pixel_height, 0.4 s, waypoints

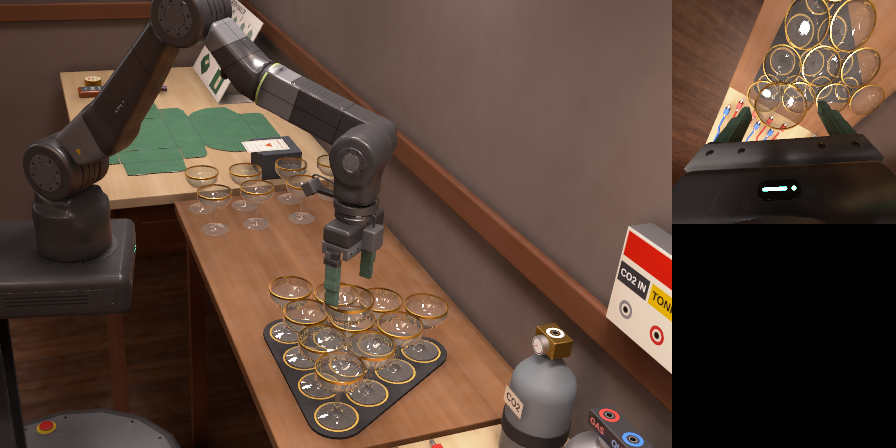R 61 676 1120, 0 100 0, 53 0 85, 96. Base. Camera 908, 3 45 89, 100 -6 0

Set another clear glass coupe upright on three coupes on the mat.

R349244256499488499500 B500500500
